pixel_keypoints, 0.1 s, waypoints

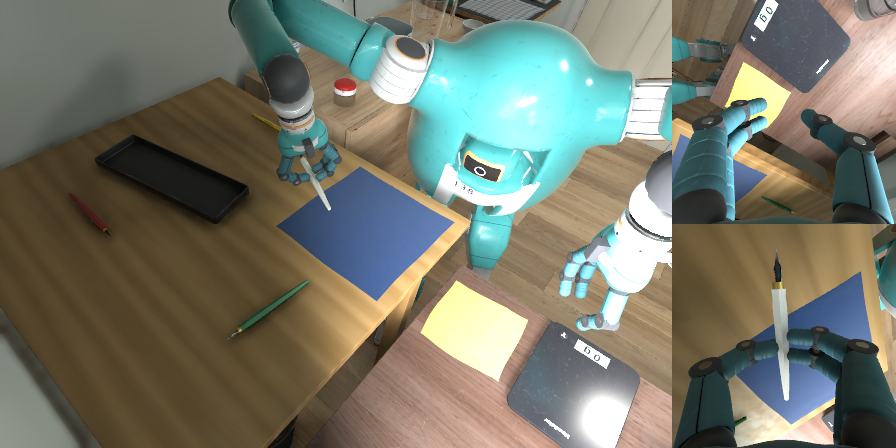R -45 -91 846, 13 56 82, 91 -39 12, 8, tips 0 -14 129, 12 11 131, -12 10 131. L 349 115 610, -6 68 74, -11 73 -68, 37, tips 0 28 146, 12 -26 147, -12 -26 147. Base. Camera 622, 6 -68 -73

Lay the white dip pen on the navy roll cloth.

R503404464506471468514462471t500503498i500497498m500498499 L787540500745641503736595498t500499499i500500500m500500500 B500500500
